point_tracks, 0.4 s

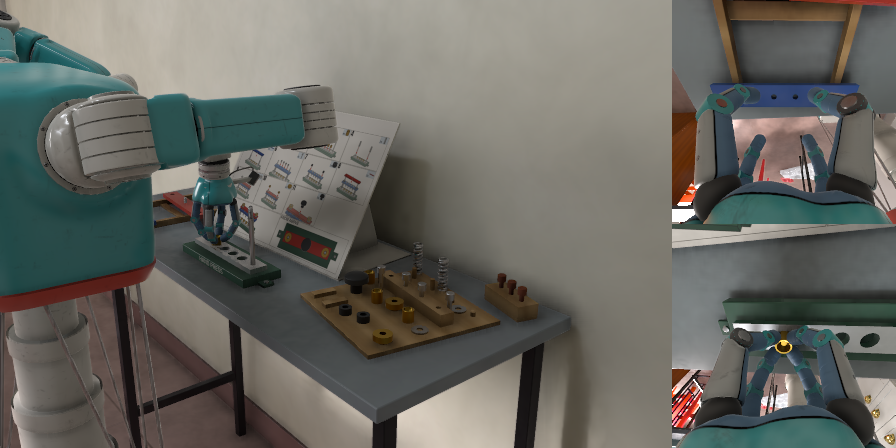R -237 24 1372, -3 93 37, -13 36 -92, 14, tips 0 -14 121, 14 0 121, 0 14 121, -14 0 121. L -476 -90 1581, 0 95 32, 99 5 -16, 70, tips 0 42 123, 42 0 123, 0 -42 123, -41 0 123. Base. Camera 506, -1 -95 -32
0: (213.5, 177.4, 1.328)
1: (217.9, 231.9, 1.388)
2: (212.8, 238.5, 1.356)
3: (0.000, -0.014, 0.121)
4: (0.014, 0.000, 0.121)
5: (0.000, 0.014, 0.121)
6: (-0.014, 0.000, 0.121)
10: (121.1, 131.5, 1.543)
11: (145.0, 184.4, 1.574)
12: (108.1, 182.8, 1.588)
13: (0.000, 0.042, 0.123)
14: (0.042, 0.000, 0.123)
15: (0.000, -0.042, 0.123)
16: (-0.041, 0.000, 0.123)
base: (0.000, 0.000, 0.000)

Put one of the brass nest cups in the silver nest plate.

0: (213.8, 179.5, 1.330)
1: (217.1, 235.1, 1.383)
2: (214.2, 239.0, 1.365)
3: (0.000, -0.009, 0.119)
4: (0.005, -0.002, 0.116)
5: (0.000, 0.006, 0.117)
6: (-0.005, -0.002, 0.117)
10: (121.1, 131.5, 1.543)
11: (145.1, 184.4, 1.574)
12: (107.9, 182.8, 1.589)
15: (0.000, -0.041, 0.123)
16: (-0.042, 0.000, 0.123)
